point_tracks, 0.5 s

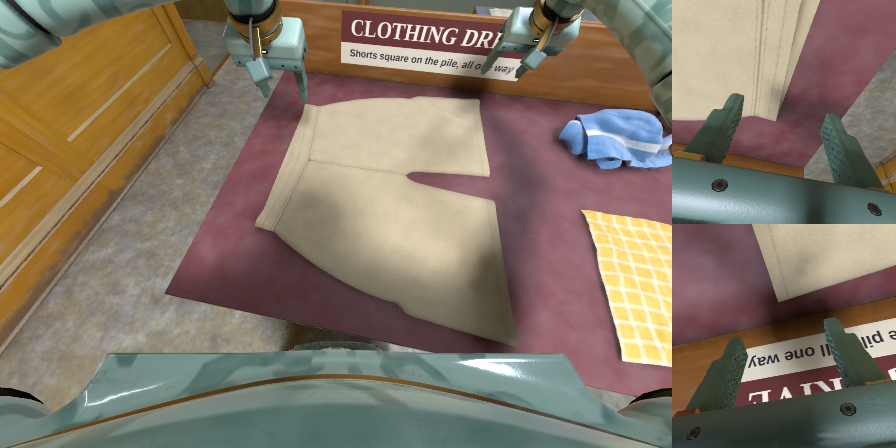R 385 -356 515, 10 2 99, -98 -18 10, 66. L -101 -260 438, 5 16 99, -99 -13 7, 66. Base. Head 0 62. Camera 408, 0 -47 -88
0: (546.2, 19.5, 0.396)
1: (522.3, 70.1, 0.511)
2: (482.9, 65.9, 0.519)
10: (260.2, 26.9, 0.320)
11: (262.4, 88.1, 0.441)
12: (305.1, 91.9, 0.435)
base: (0.000, 0.000, 0.000)
head: (0.001, 1.083)

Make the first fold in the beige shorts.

0: (542.4, 24.8, 0.404)
1: (518.1, 73.3, 0.519)
2: (482.1, 69.3, 0.527)
10: (288.3, 34.0, 0.384)
11: (286.7, 79.1, 0.507)
12: (321.2, 83.4, 0.500)
